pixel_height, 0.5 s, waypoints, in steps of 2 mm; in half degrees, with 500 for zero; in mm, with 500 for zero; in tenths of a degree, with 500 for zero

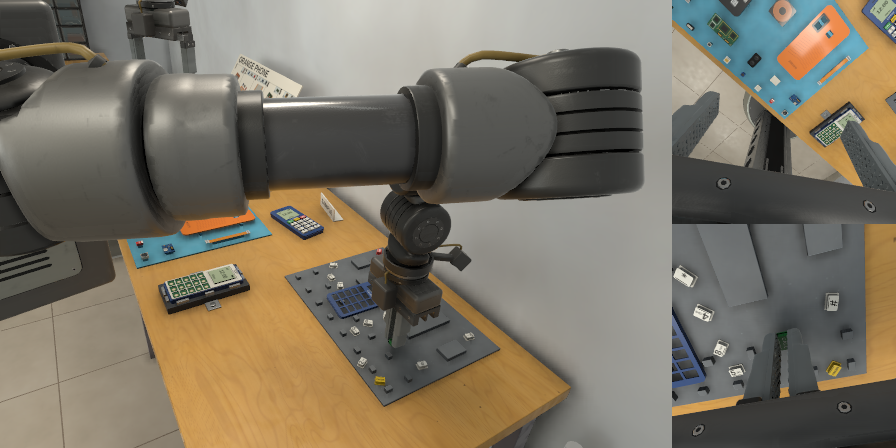R 119 498 516, 0 100 0, 50 0 -86, 8. L -312 212 878, 0 100 0, 89 0 -45, 110. Base. Camera 1384, 3 51 86, 100 -5 0

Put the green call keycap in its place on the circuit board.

R342301459500450500499 L164076586 B500500500
